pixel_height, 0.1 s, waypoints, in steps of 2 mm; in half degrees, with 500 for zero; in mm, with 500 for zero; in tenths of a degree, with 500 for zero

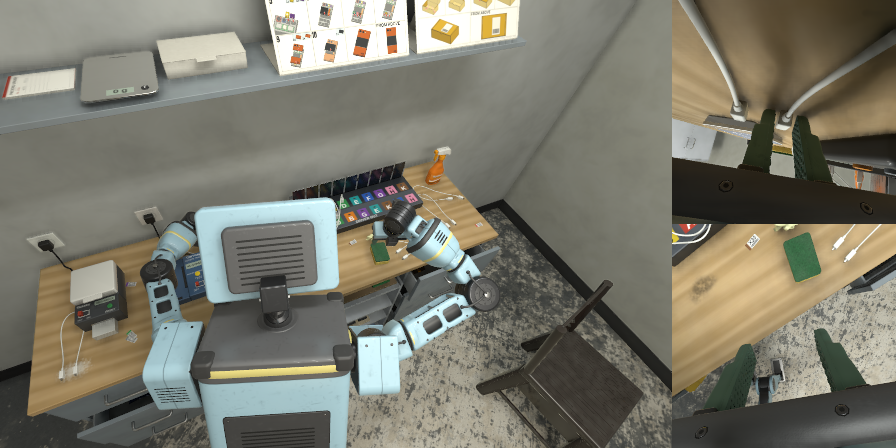R 225 930 665, -3 96 26, 100 1 6, 56. L -357 1220 806, 76 64 -12, 15 1 99, 18. Base. Camera 2036, 5 78 62, 100 -6 0

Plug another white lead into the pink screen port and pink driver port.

R383240553 L234247408501499500482 B500500500
